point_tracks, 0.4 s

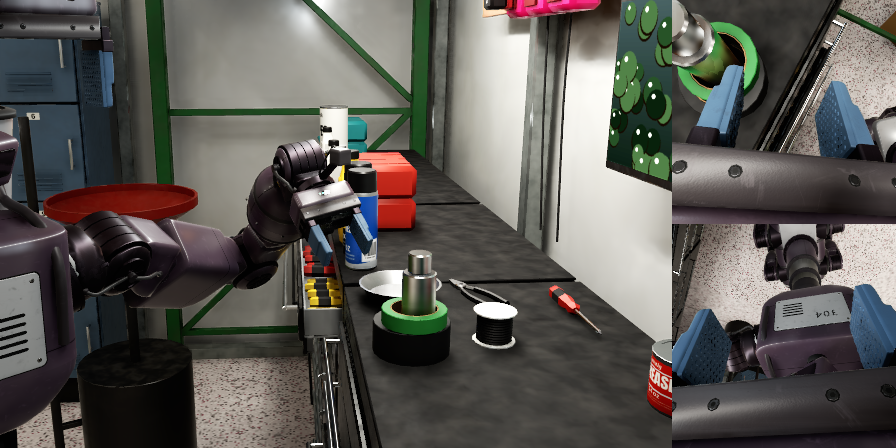R -264 -115 617, 0 97 25, -70 18 -69, 94. L 14 35 1027, 42 77 -49, -90 25 -36, 57. Camera 451, 0 -97 -24
0: (27.0, -46.7, 0.587)
1: (101.0, 92.5, 0.656)
2: (-25.5, 98.6, 0.577)
10: (312.2, 187.0, 1.086)
11: (321.0, 253.2, 1.013)
12: (366.7, 239.5, 1.041)

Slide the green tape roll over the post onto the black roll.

0: (27.2, -46.8, 0.587)
1: (101.3, 92.5, 0.656)
2: (-25.2, 98.5, 0.577)
10: (303.7, 176.4, 1.089)
11: (299.7, 245.0, 1.009)
12: (368.0, 225.5, 1.050)
